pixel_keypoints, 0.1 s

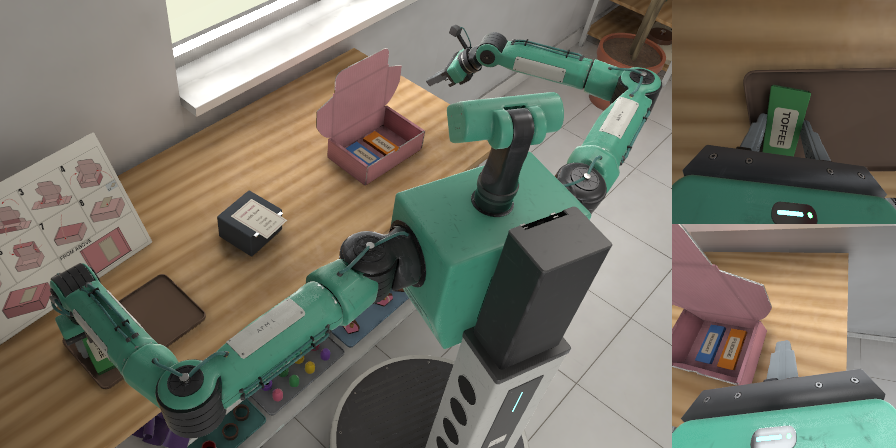R 272 -406 1927, -66 24 71, 44 -65 62, 0. L -511 259 1455, -6 67 74, 82 -39 41, 49. Base. Camera 1293, 5 -67 -74

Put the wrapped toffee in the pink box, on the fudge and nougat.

R627260500592289499595282501 L248625492275664491248683494
